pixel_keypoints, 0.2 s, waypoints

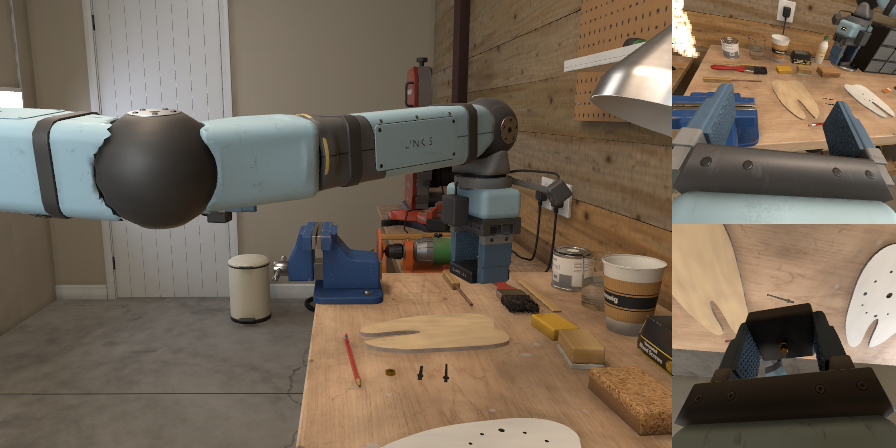R 183 54 732, 0 98 19, 29 18 -94, 55. L -133 -49 994, 98 3 -20, -20 19 -96, 94. Camera 341, -1 -98 -19

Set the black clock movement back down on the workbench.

R665471474651601471671626478 L359455500
